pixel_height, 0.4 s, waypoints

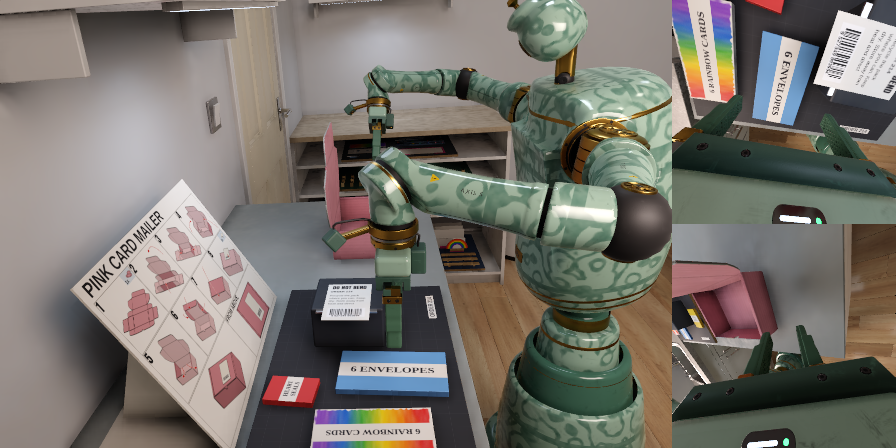R 84 394 1470, -11 88 -45, 7 46 88, 34. L 57 432 691, -1 100 0, 12 0 99, 110. Base. Camera 546, -3 37 93, 100 7 0

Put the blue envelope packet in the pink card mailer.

R375154151500500500500 L394318113500500500500 B500500500
